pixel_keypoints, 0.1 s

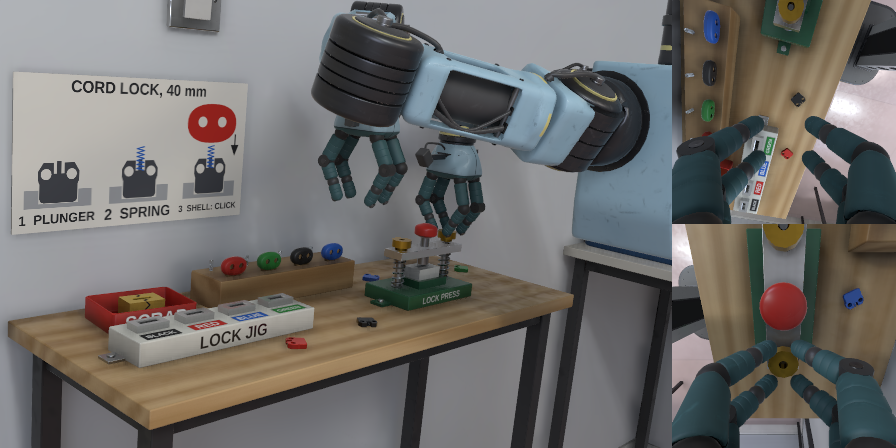R 180 2 1352, -8 98 20, -71 -20 67, 11, tips 19 -14 131, 19 14 131, -19 14 131, -19 -14 131. L 34 -43 1152, -9 98 19, 85 17 -50, 35, tips 19 26 131, 19 -26 131, -19 -25 132, -19 26 132. Base. Camera 360, 9 -98 -19

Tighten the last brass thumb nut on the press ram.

R618394501618505508602503493t500500501i500501500m500500500r500500500 L531321500542456499505447501t500500500i500500500m500501500r500500500 B500500500
